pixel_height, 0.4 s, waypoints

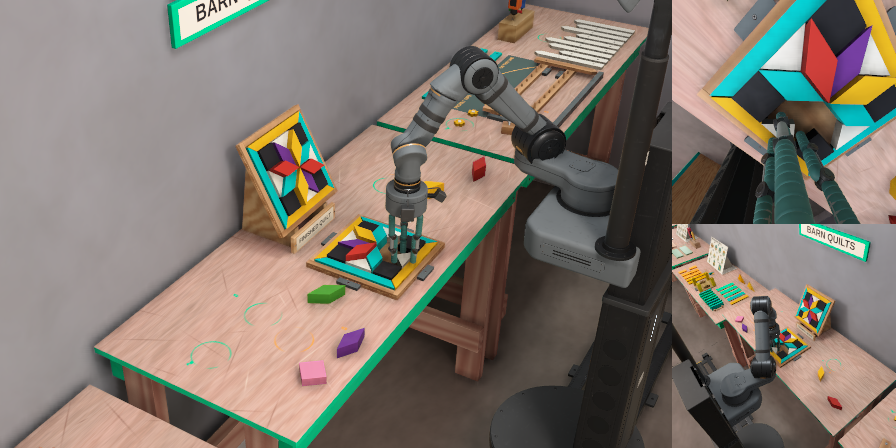R 170 1339 1874, 0 100 0, -85 0 52, 39. Base. Camera 1377, 0 55 83, 100 0 0

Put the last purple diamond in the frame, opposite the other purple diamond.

R402247062500500500500
